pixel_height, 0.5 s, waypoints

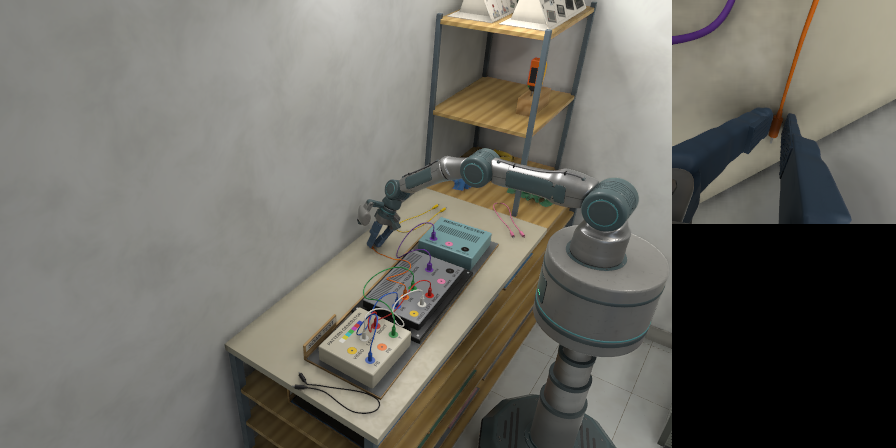R 119 1302 1830, -39 91 -12, -86 -41 -32, 16. Base. Camera 1325, -1 55 83, 100 2 0

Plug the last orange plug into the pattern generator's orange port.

R369246010500500500500 B500500500
